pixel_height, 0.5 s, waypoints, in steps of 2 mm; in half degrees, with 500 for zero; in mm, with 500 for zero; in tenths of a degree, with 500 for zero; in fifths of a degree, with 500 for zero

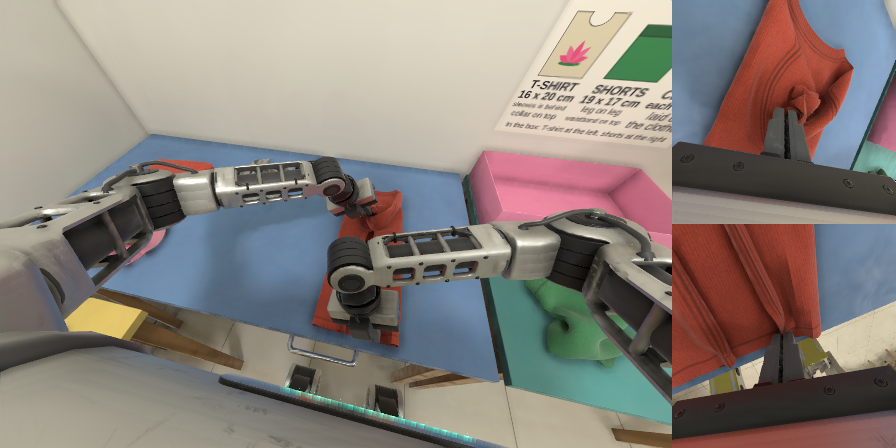R 72 473 99, 26 94 -23, 93 -30 -20, 2. L 81 459 403, 47 83 31, 87 -49 -1, 3. Base. Head 12 52. Camera 1277, 0 79 62, 100 0 0

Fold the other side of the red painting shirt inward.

R373333402500500500498 L364210408500497499497 B500500500
